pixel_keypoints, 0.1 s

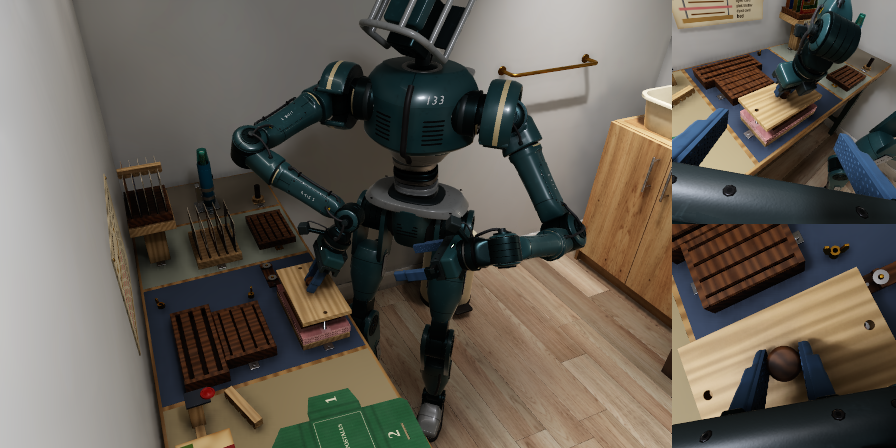R -63 148 1357, -46 78 42, -17 -54 82, 31. L 162 82 1179, -82 15 55, 44 -45 78, 110. Base. Camera 980, -1 -84 -55

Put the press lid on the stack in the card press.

R494534502473592512472584493 L624545500 B500500500
